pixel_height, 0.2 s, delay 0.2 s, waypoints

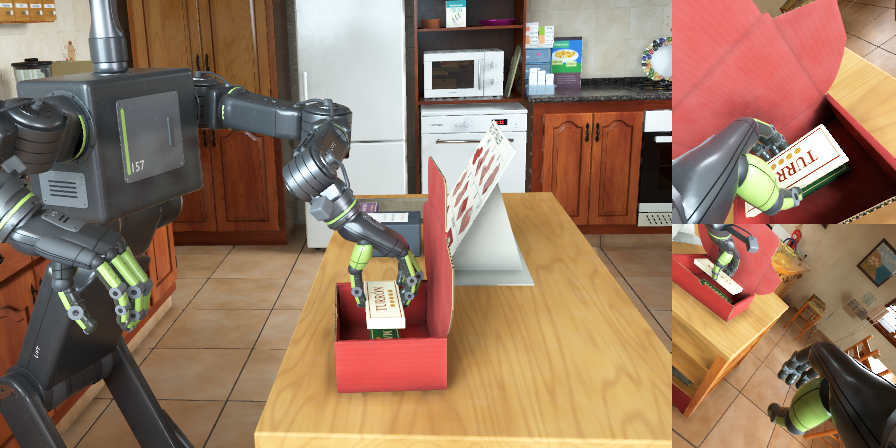R -264 312 779, 14 99 2, 99 -15 5, 34, tips 15 23 124, 20 72 126, 4 72 126, -13 72 121, -27 74 109. L 56 419 1083, 0 100 1, -100 0 1, 50, tips 14 -14 124, 21 -78 125, 4 -79 125, -13 -79 122, -27 -75 109. Base. Camera 518, -1 27 96, 100 4 0

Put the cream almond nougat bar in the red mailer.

R109316207500499500499t500500500i500500500m500500500l500500500 L385331042499500500485t500475496i499512498m500508499r500505500l500500500 B500501500
